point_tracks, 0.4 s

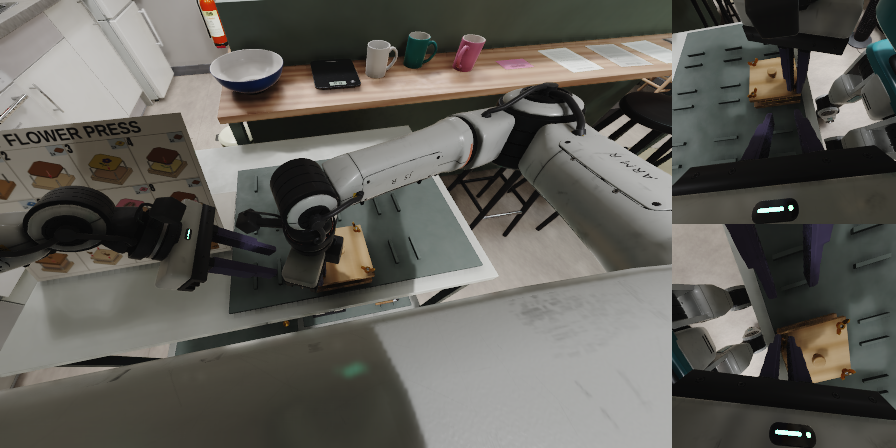R -36 107 463, 0 54 84, 24 -82 52, 12. L -133 73 438, 63 31 71, 19 82 -53, 38. Base. Head -10 57. Camera 528, 0 -54 -84
0: (313.1, 249.3, 0.362)
1: (315.5, 282.1, 0.455)
2: (319.8, 267.6, 0.471)
10: (202.6, 245.7, 0.353)
11: (267.7, 274.4, 0.423)
12: (266.7, 247.1, 0.454)
base: (0.000, 0.000, 0.000)
head: (-0.183, 1.002)

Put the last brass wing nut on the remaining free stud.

0: (313.2, 250.2, 0.364)
1: (315.9, 281.7, 0.458)
2: (319.6, 269.0, 0.473)
head: (-0.181, 1.000)
